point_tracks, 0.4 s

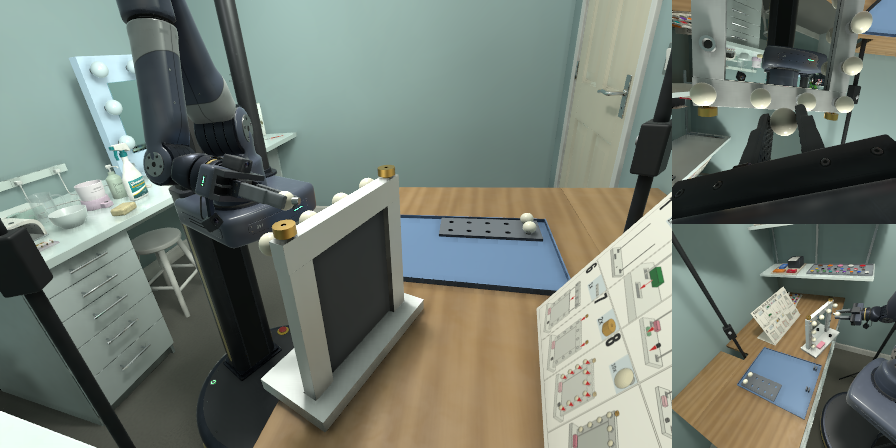R -81 -36 531, 91 30 -29, 33 -6 94, 28. Base. Camera 454, -12 -90 -43
0: (219.4, 179.4, 0.566)
1: (275.0, 199.7, 0.509)
2: (289.7, 199.6, 0.554)
base: (0.000, 0.000, 0.000)

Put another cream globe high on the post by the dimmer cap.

0: (209.9, 198.9, 0.555)
1: (264.4, 225.6, 0.500)
2: (273.1, 222.8, 0.518)
